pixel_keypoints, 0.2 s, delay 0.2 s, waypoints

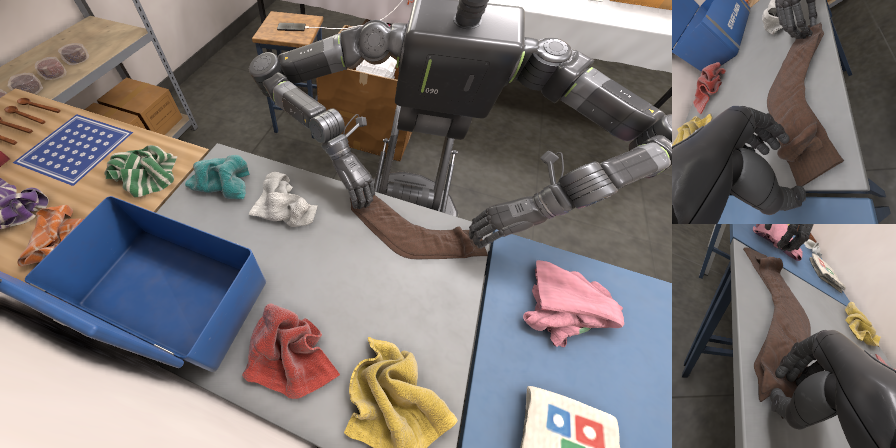R 73 -79 909, 11 64 76, 61 56 -56, 16, tips 16 36 121, 21 65 124, 4 69 124, -13 69 122, -27 71 110. L 380 21 775, 0 55 84, 100 -1 0, 55, tips 14 -12 125, 21 -82 125, 4 -82 126, -13 -82 122, -28 -85 109. Base. Camera 1514, 0 -54 -84

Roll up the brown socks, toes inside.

R522410501523456493527462502t501511498i500491498m500492500r500492500l500492500 L674468499665511499638511499t500500500i500500500m500500500r500499500l500500500 B500499500
